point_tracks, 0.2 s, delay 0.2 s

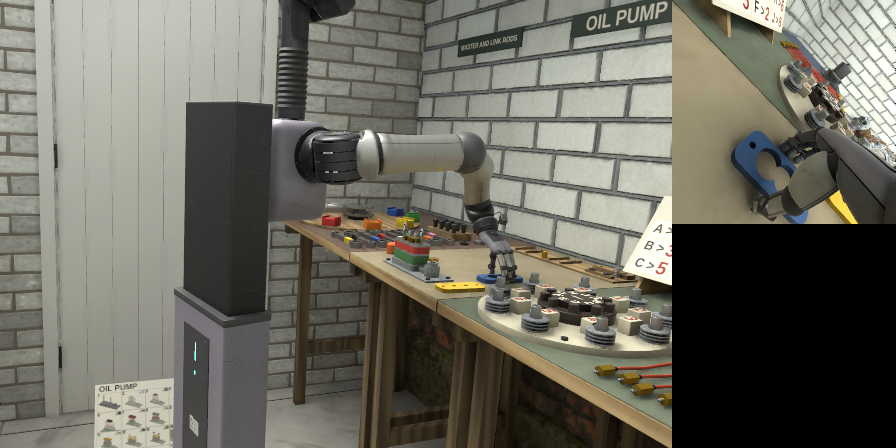R 417 130 1461, 3 98 19, 33 17 -93, 63, tips 12 1 104, 18 77 105, 4 77 105, -11 78 102. Base. Camera 1203, 6 -99 -16
0: (501.4, 227.9, 1.439)
1: (490.5, 270.4, 1.500)
2: (510.1, 278.7, 1.423)
3: (0.012, 0.001, 0.104)
4: (0.018, 0.077, 0.105)
5: (0.004, 0.077, 0.105)
6: (-0.011, 0.078, 0.102)
base: (0.000, 0.000, 0.000)

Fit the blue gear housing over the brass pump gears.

0: (501.4, 228.3, 1.439)
1: (492.0, 271.3, 1.494)
2: (508.7, 278.4, 1.429)
3: (0.012, 0.010, 0.104)
4: (0.018, 0.069, 0.105)
5: (0.004, 0.068, 0.105)
6: (-0.011, 0.069, 0.102)
